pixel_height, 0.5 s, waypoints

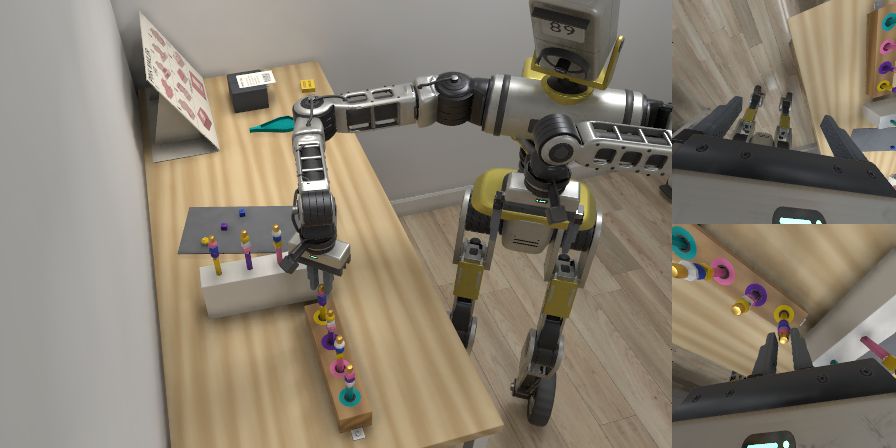R -49 959 825, 0 100 0, -90 0 43, 19. L 317 773 764, 0 100 0, -96 0 28, 110. Base. Camera 1113, -1 69 72, 100 2 0

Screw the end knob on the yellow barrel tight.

R320284154500514500489 B500500500
